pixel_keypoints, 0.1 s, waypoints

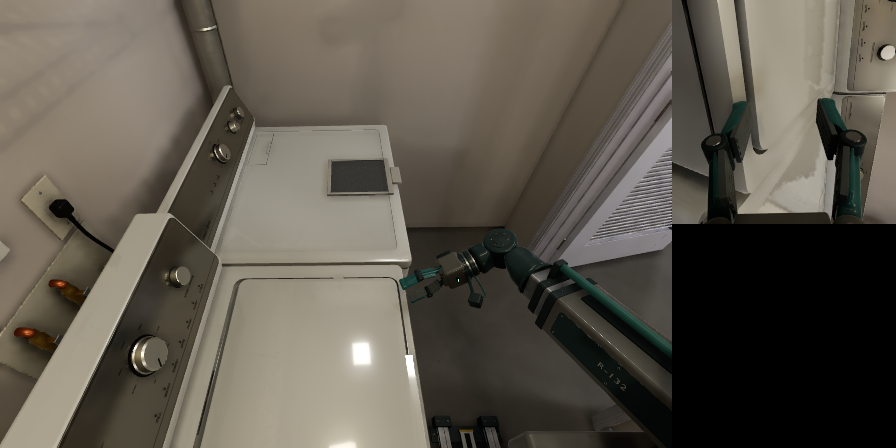R 178 159 783, -87 45 19, -45 -61 -65, 55. Base. Camera 1669, -2 -68 -74

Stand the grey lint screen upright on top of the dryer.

R625559504583601506574579507 B500500500
